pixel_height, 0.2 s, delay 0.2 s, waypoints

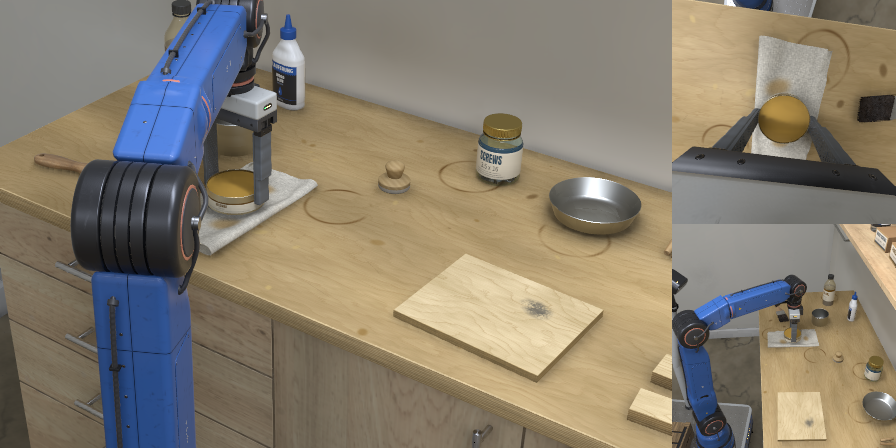R -140 854 1503, 0 100 -1, -81 1 58, 89. Camera 895, 1 52 85, 100 -2 0

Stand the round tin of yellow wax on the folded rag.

R236185040500501501494
